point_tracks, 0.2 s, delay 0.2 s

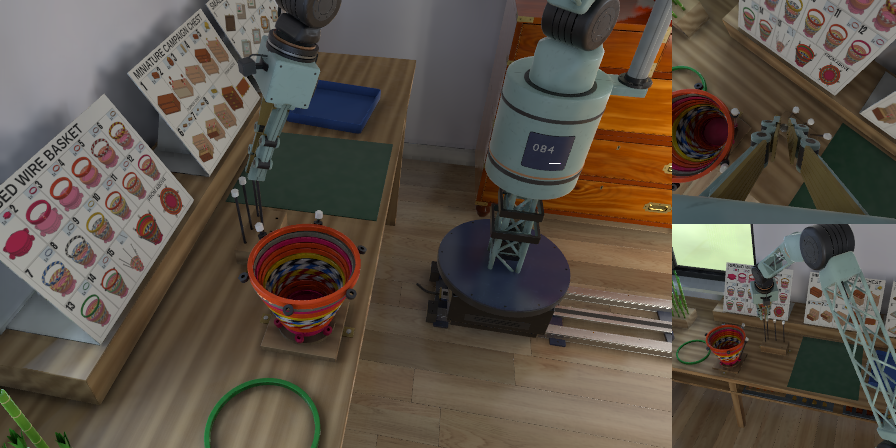R -157 -115 1036, -33 78 54, -31 -63 71, 13. Base. Camera 859, 0 -75 -66
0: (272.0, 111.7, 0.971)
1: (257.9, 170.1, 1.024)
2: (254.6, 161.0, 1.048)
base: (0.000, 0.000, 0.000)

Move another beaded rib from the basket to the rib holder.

0: (273.2, 116.4, 0.978)
1: (258.5, 172.4, 1.035)
2: (256.4, 166.7, 1.050)
